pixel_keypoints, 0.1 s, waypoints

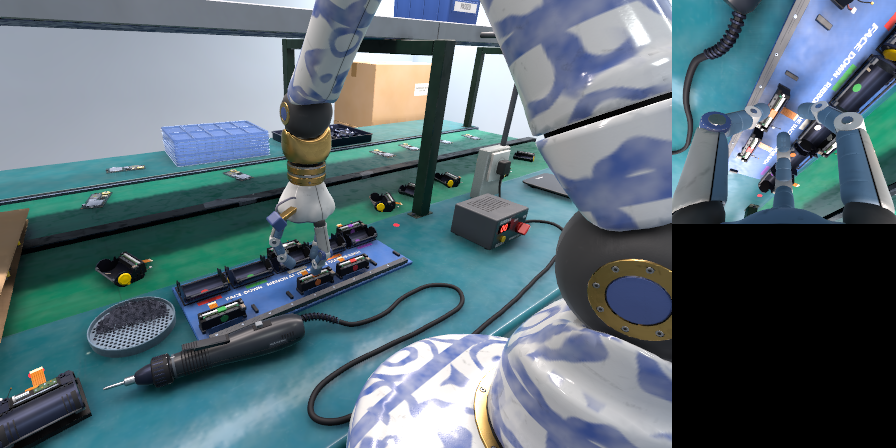R -51 63 630, -4 89 46, -59 -39 71, 38, tips 0 -27 147, 23 13 147, -24 13 147. Base. Camera 399, 3 -90 -44

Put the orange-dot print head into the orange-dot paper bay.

R470459499481567492462542499t500500499i500500501m500500500 B501500500
